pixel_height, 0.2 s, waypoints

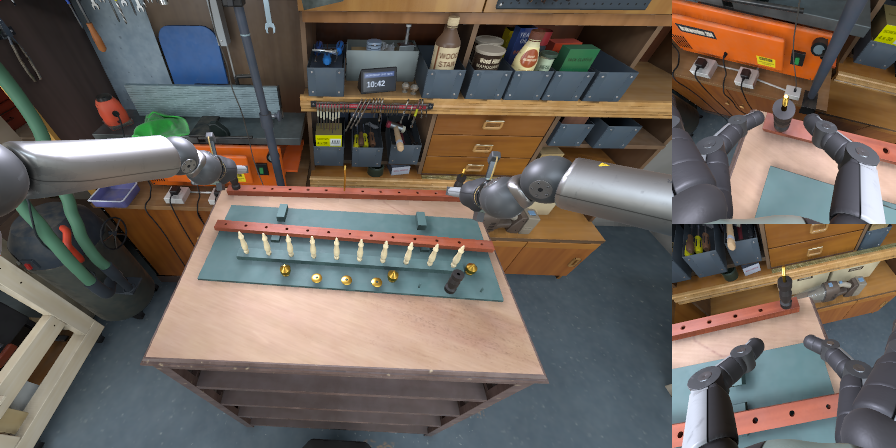R 346 506 563, 18 63 75, 97 -1 -22, 41, tips 0 -30 145, 23 103 129, 0 29 147, -23 101 130. L -324 544 705, -12 63 76, 99 0 15, 41, tips 0 30 145, 23 -102 129, 0 -29 147, -23 -103 129. Base. Head 3 48. Camera 648, 0 74 67, 100 0 0

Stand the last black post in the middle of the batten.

R468222135500500500501t500500500i500500500m500499500r500502499 L225167123500500500501t500500500i500500500m500500500r500500500 B501500500
